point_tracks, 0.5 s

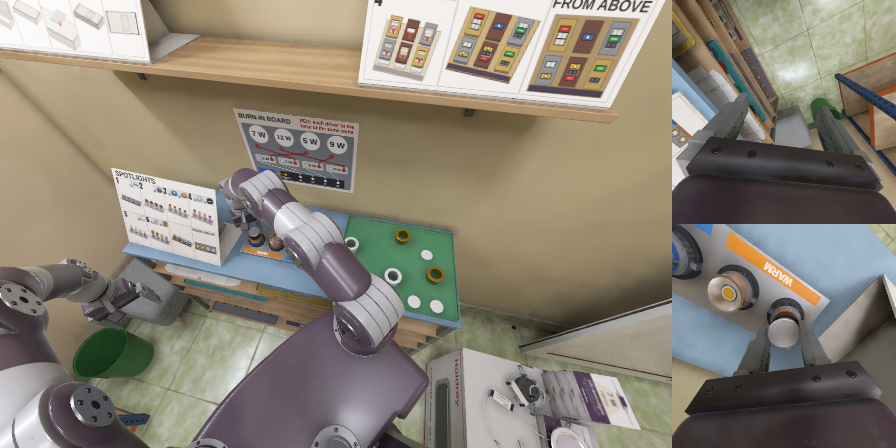R -317 24 907, 1 61 79, -87 39 -30, 41. L -569 248 676, 0 60 80, -74 54 -41, 94. Base. Head -42 53. Camera 819, 0 -60 -80
0: (242.6, 208.7, 0.812)
1: (260.2, 226.2, 0.916)
2: (244.6, 232.6, 0.898)
10: (103.4, 294.6, 0.580)
11: (113.8, 324.0, 0.652)
12: (157.0, 296.6, 0.699)
base: (0.000, 0.000, 0.000)
head: (-0.738, 0.921)

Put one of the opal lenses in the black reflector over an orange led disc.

0: (243.0, 209.9, 0.814)
1: (259.7, 227.3, 0.918)
2: (245.6, 233.1, 0.901)
10: (103.4, 294.7, 0.580)
11: (113.7, 324.0, 0.652)
12: (157.0, 296.7, 0.699)
head: (-0.735, 0.920)
